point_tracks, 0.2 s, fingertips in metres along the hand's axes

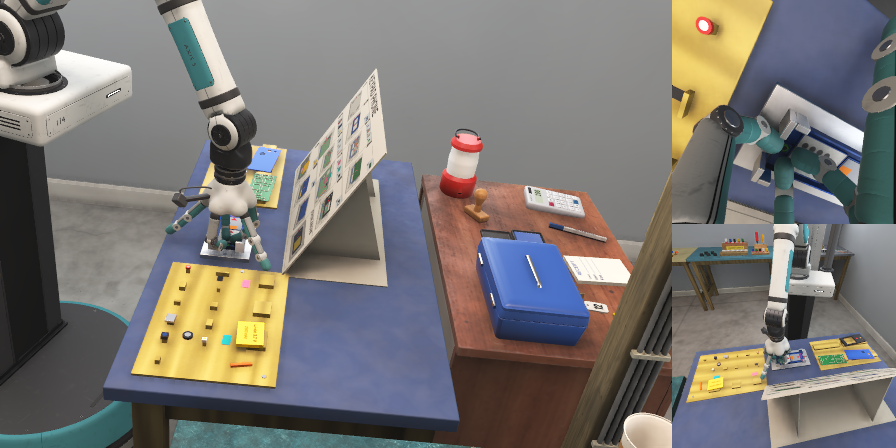R -218 40 1404, -12 85 52, 42 -43 80, 13, tips 0 -14 133, 110 -36 132, 9 11 132, -8 12 133, -110 -36 132. Base. Camera 786, 12 -85 -51
0: (228.3, 190.6, 1.342)
1: (221.2, 246.6, 1.391)
2: (230.2, 239.2, 1.417)
3 thumb: (0.000, -0.014, 0.133)
4 index: (0.110, -0.036, 0.132)
5 middle: (0.009, 0.011, 0.132)
6 ring: (-0.008, 0.012, 0.133)
7 little: (-0.110, -0.036, 0.132)
base: (0.000, 0.000, 0.000)

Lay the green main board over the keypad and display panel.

0: (228.4, 190.6, 1.342)
1: (221.3, 246.7, 1.391)
2: (230.3, 239.2, 1.417)
3 thumb: (0.000, -0.015, 0.133)
4 index: (0.112, -0.036, 0.129)
5 middle: (0.009, 0.011, 0.133)
7 little: (-0.114, -0.037, 0.129)
